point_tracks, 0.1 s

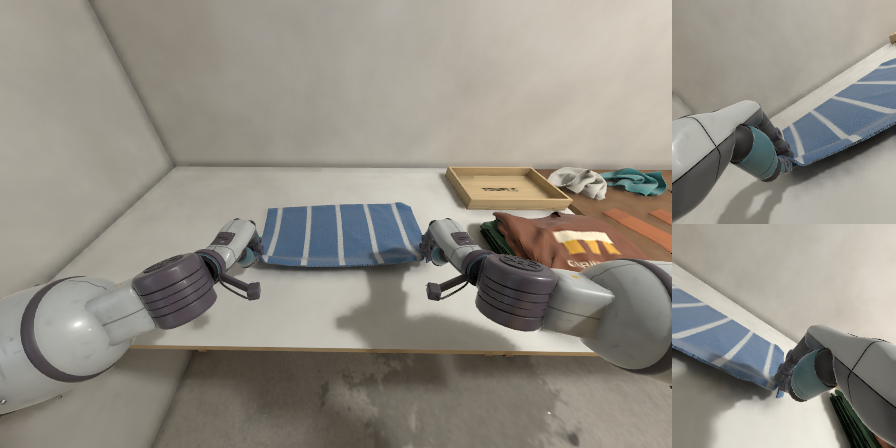R 231 71 579, 0 38 93, 0 -93 38, 0, tips 19 56 151, 31 64 155, 6 62 152. L -204 72 583, 1 38 92, -1 92 -38, 0, tips 20 -46 153, 31 -62 155, 8 -61 154. Base. Head 0 42. Camera 504, 0 -74 -67
0: (449.2, 235.7, 0.468)
1: (428.0, 255.3, 0.575)
2: (426.8, 247.6, 0.583)
3: (0.019, 0.056, 0.151)
4: (0.031, 0.064, 0.155)
5: (0.006, 0.062, 0.152)
10: (234.6, 235.6, 0.472)
11: (253.8, 255.3, 0.579)
12: (254.9, 247.6, 0.587)
13: (0.020, -0.046, 0.153)
14: (0.031, -0.062, 0.155)
15: (0.008, -0.061, 0.154)
base: (0.000, 0.000, 0.000)
head: (0.000, 0.732)

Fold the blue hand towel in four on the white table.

0: (448.8, 228.0, 0.470)
1: (428.0, 251.0, 0.575)
2: (426.6, 243.4, 0.583)
3: (0.025, 0.085, 0.137)
4: (0.028, 0.040, 0.143)
5: (0.006, 0.056, 0.148)
10: (234.7, 228.5, 0.474)
11: (253.3, 251.3, 0.579)
12: (254.4, 243.8, 0.587)
13: (0.026, -0.083, 0.137)
14: (0.028, -0.038, 0.143)
15: (0.007, -0.051, 0.149)
head: (0.002, 0.732)
